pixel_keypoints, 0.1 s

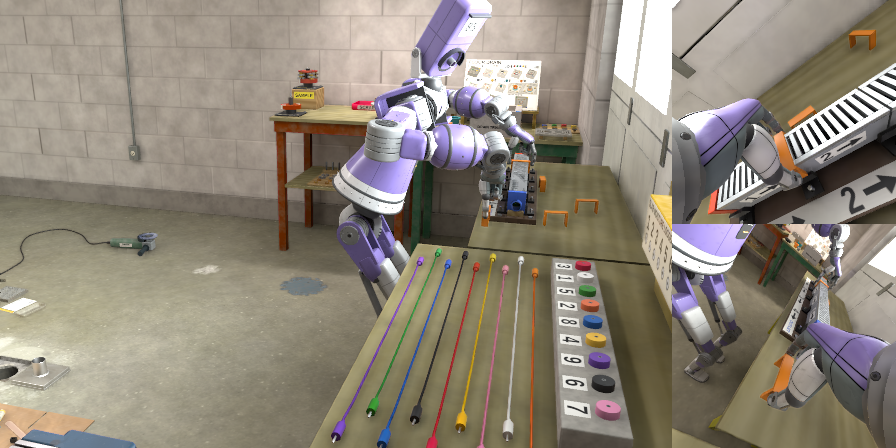R 423 -40 1834, 1 95 31, 30 -29 91, 40, tips 15 10 125, 15 85 126, 6 45 64, -10 42 57. L 682 -229 2399, -1 95 31, -96 -9 27, 45, tips 15 -5 124, 15 -85 125, 6 -45 63, -10 -43 56. Base. Camera 1499, 0 -95 -31

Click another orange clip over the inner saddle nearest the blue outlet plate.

R653386495649452499652446491t503535492i503464492m500500499r500501499 L686357499673404500694406499t500504500i500496500m500500501r500501501 B500500500
